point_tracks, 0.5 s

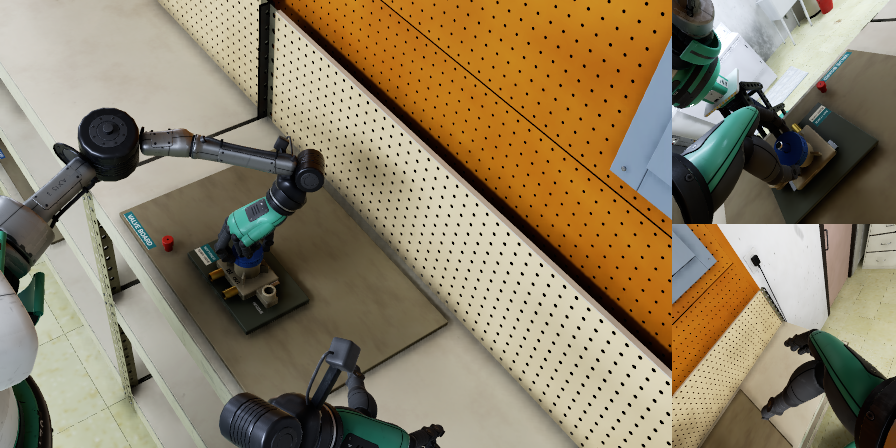R 66 207 937, 24 -19 95, 79 61 -8, 96, tips 15 -12 123, 21 106 124, 4 106 125, -13 107 122, -28 104 102. L -164 47 1497, -9 66 74, 94 -19 28, 51, tips 15 -11 125, 23 -78 125, 5 -77 125, -10 -43 56, -22 -42 51. Base. Camera 1261, 8 -67 -74
0: (372.3, 450.8, 0.823)
1: (352.7, 371.9, 0.941)
2: (432.9, 435.1, 0.932)
3: (0.015, -0.012, 0.123)
4: (0.021, 0.106, 0.124)
5: (0.004, 0.106, 0.125)
6: (-0.013, 0.107, 0.122)
7: (-0.028, 0.104, 0.102)
10: (246.2, 204.5, 1.408)
11: (264.2, 245.0, 1.507)
12: (226.6, 252.7, 1.487)
13: (0.015, -0.011, 0.125)
14: (0.023, -0.078, 0.125)
15: (0.005, -0.077, 0.125)
16: (-0.010, -0.043, 0.056)
17: (-0.022, -0.042, 0.051)
base: (0.000, 0.000, 0.000)

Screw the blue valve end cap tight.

0: (371.9, 450.1, 0.823)
1: (352.5, 371.4, 0.942)
2: (432.6, 434.6, 0.933)
10: (246.2, 204.3, 1.408)
11: (258.5, 236.7, 1.520)
12: (229.5, 260.0, 1.476)
13: (0.015, -0.008, 0.124)
14: (0.023, -0.081, 0.125)
15: (0.005, -0.081, 0.125)
16: (-0.011, -0.042, 0.056)
